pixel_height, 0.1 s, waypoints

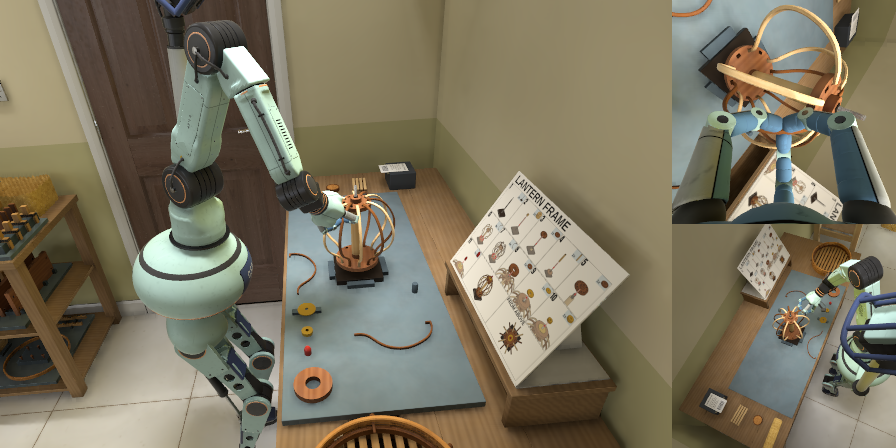R -9 610 1029, 39 68 63, 70 -66 28, 4, tips 0 -10 131, 6 2 131, -13 7 132. Base. Camera 851, -2 52 86, 100 5 0

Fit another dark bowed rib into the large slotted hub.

R342218242500500500496t500504497i493497495m510495494 B500500500
